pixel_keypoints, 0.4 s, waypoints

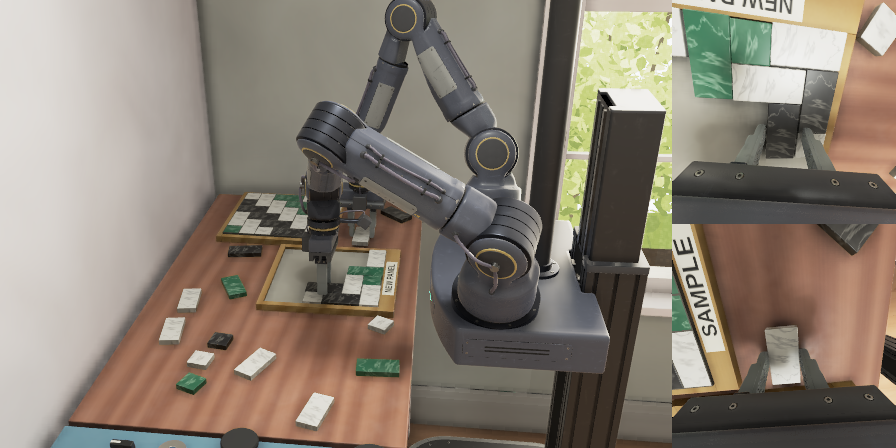R 64 18 1843, 2 89 45, 98 6 -16, 39. L -25 129 1617, 0 94 33, -14 33 -93, 47. Base. Camera 864, -2 -90 -44

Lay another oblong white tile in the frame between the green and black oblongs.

R521429477511496478532499478 L484502487483591486487570491
